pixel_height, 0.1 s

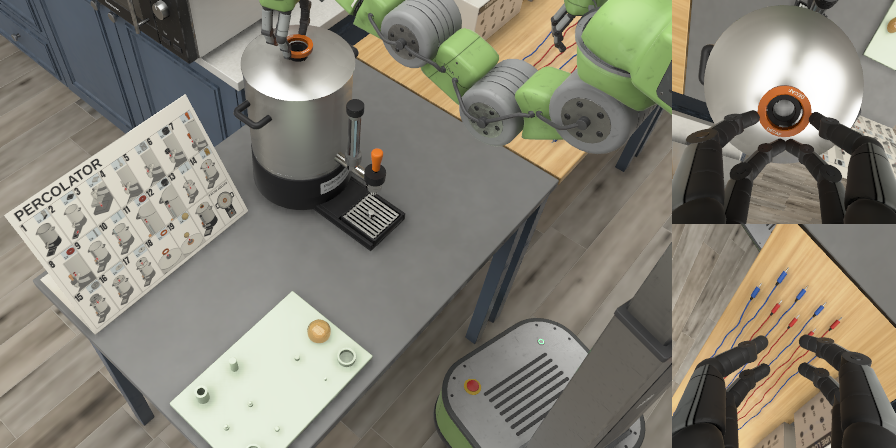R 559 1045 1295, 0 100 0, -100 0 3, 34, tips 19 -25 147, 18 25 146, -18 25 146, -18 -25 146. L -88 865 1075, 0 100 0, -37 0 -93, 54, tips 18 35 146, 18 -35 147, -18 -4 147, -18 8 147. Base. Camera 1256, 1 81 59, 100 -1 0

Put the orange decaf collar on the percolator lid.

R572041210500500500501t500500500i500500500m500500500r500501500 L285040386501500499485t500495499i500506499m500506497r500494497 B500500500
